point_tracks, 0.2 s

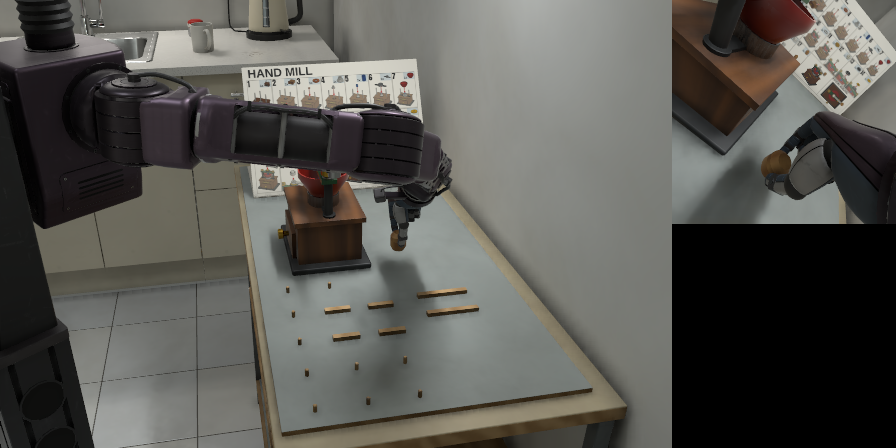R 116 22 1223, 0 89 46, -19 -45 87, 14, tips 13 20 104, 12 57 105, 5 37 53, -8 34 48, -18 34 44. Base. Camera 656, 0 -89 -46
0: (400.4, 175.5, 1.168)
1: (399.9, 239.4, 1.208)
2: (394.8, 230.7, 1.238)
3: (0.013, 0.020, 0.104)
4: (0.012, 0.057, 0.105)
5: (0.005, 0.037, 0.053)
6: (-0.008, 0.034, 0.048)
7: (-0.018, 0.034, 0.044)
base: (0.000, 0.000, 0.000)

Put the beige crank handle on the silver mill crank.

0: (401.7, 145.2, 1.141)
1: (400.0, 209.8, 1.188)
2: (396.9, 205.0, 1.205)
3: (0.014, 0.034, 0.101)
4: (0.015, 0.044, 0.102)
5: (0.005, 0.038, 0.052)
